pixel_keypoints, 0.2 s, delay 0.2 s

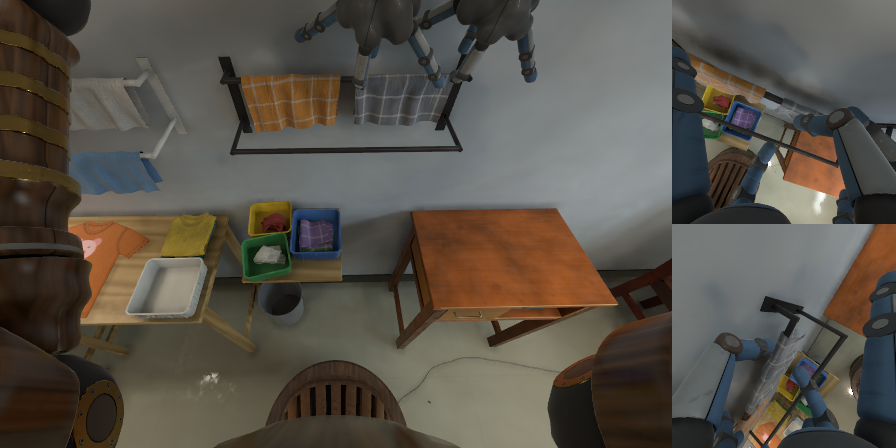R 264 -348 556, -1 9 100, -33 94 -9, 44, tips 0 -32 179, 144 0 160, 0 32 179, -143 0 160. L 65 -325 535, -1 10 99, 33 -94 10, 45, tips 0 32 179, 145 0 159, 0 -32 179, -146 0 158. Base. Head 0 55. Camera 859, 0 -58 -82

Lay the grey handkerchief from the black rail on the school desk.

R658177501t500500500i503500498m500500500r496500496 L541180548537235537526278538t500500500i502500499m500500500r500500500
